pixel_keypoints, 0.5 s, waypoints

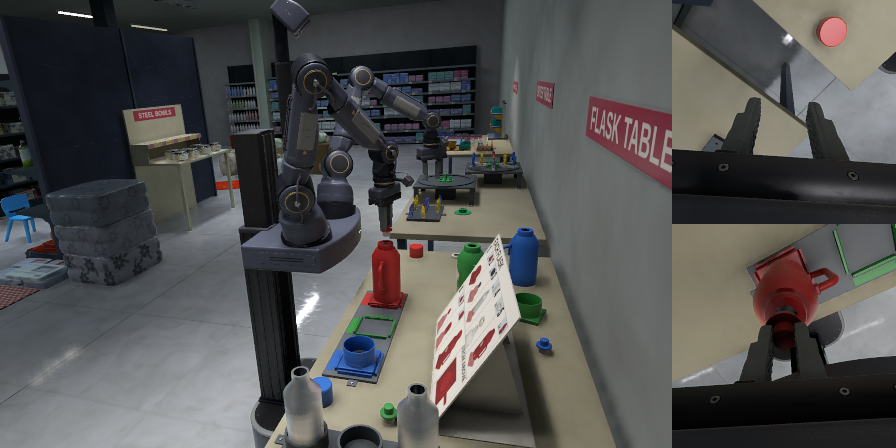R 154 1 1358, 7 95 30, -63 28 -73, 18. L 384 -189 1782, 6 95 30, -95 15 -26, 41. Base. Camera 690, -6 -95 -30

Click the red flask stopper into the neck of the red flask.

R546445502550500500545505504 L594384500587430500600427500 B500500500
